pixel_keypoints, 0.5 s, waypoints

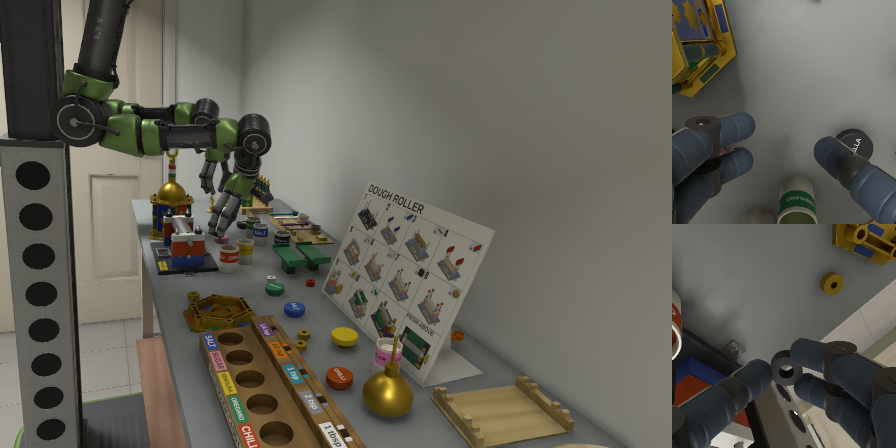R -270 14 1086, -42 91 -7, -3 -9 -100, 11, tips 0 -15 146, 12 12 147, -12 13 147. L -381 -113 1482, -13 96 23, 41 -16 90, 34, tips 0 26 146, 12 -25 147, -12 -25 147. Base. Camera 456, 10 -96 -26

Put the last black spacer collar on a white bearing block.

R344411504343482533341486541t500502499i500499500m500499500 L388397601388445604387451600t500501500i500500500m500500500 B500500500
